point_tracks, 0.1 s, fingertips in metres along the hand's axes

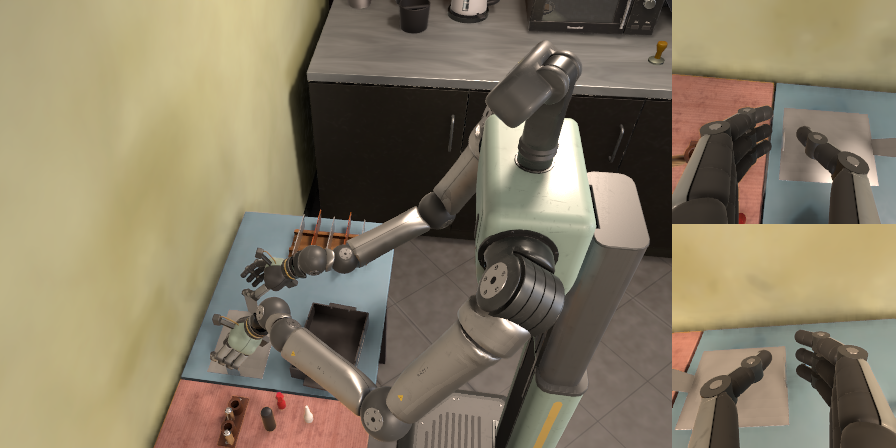R -239 168 1602, -78 33 53, 16 -72 67, 27, tips 0 -23 145, 23 21 147, 0 21 147, -23 21 147. L -279 317 1462, -59 49 64, 16 -71 68, 27, tips 0 24 145, 23 -21 147, 0 -21 147, -23 -21 147. Base. Camera 2208, -5 -69 -72
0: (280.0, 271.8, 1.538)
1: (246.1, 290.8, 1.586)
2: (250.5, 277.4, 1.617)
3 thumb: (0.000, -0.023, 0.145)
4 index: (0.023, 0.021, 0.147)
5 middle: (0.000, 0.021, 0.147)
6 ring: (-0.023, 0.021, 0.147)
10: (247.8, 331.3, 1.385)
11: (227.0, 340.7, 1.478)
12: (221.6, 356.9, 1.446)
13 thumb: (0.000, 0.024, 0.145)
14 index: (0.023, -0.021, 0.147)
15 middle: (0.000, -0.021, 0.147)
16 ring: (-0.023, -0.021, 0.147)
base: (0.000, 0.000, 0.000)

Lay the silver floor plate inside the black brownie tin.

0: (280.6, 275.8, 1.550)
1: (247.3, 293.5, 1.601)
2: (250.8, 282.8, 1.626)
3 thumb: (0.000, -0.018, 0.145)
4 index: (0.023, 0.016, 0.147)
5 middle: (0.000, 0.016, 0.147)
6 ring: (-0.023, 0.016, 0.147)
10: (249.4, 335.1, 1.398)
11: (227.9, 345.2, 1.489)
12: (223.3, 358.5, 1.462)
13 thumb: (0.000, 0.020, 0.145)
14 index: (0.023, -0.016, 0.147)
15 middle: (0.000, -0.016, 0.147)
16 ring: (-0.023, -0.016, 0.147)
